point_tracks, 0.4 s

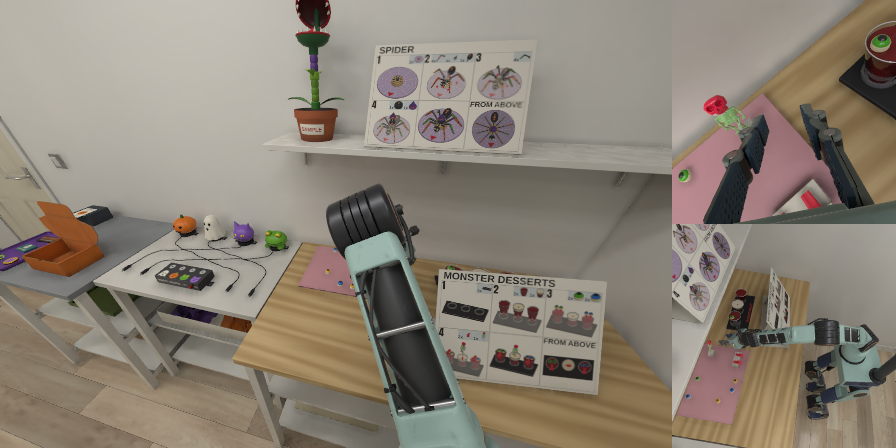R 273 130 894, 42 30 86, 76 40 -51, 44. Base. Head 5 31. Camera 697, 0 -86 -52
0: (398.7, 249.9, 0.791)
1: (396.9, 252.1, 0.910)
2: (411.7, 259.7, 0.877)
base: (0.000, 0.000, 0.000)
head: (0.086, 0.543)

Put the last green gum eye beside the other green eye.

0: (374.7, 247.1, 0.829)
1: (370.8, 250.1, 0.950)
2: (385.7, 254.5, 0.928)
head: (0.085, 0.541)
